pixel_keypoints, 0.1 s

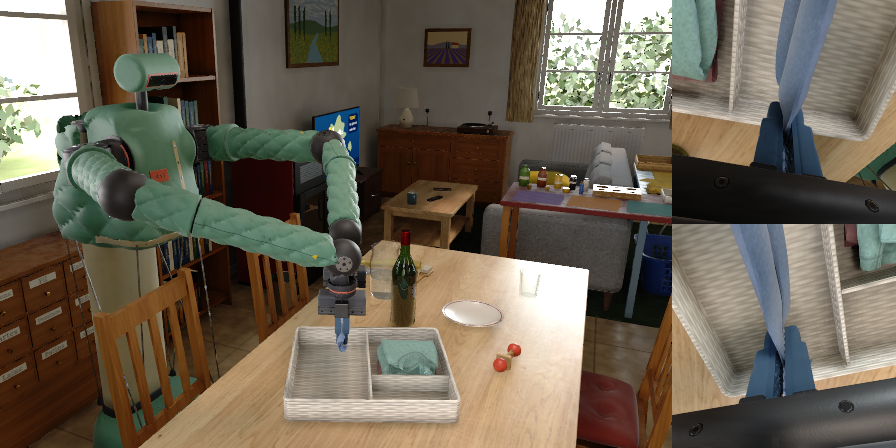R 15 275 1347, 0 95 31, 100 2 -5, 4. L 23 228 1500, 0 95 31, -100 -2 5, 4. Base. Camera 811, 0 -95 -30

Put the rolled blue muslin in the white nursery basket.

R511616491508685490515684491 L512577492509639491515639492 B500500500
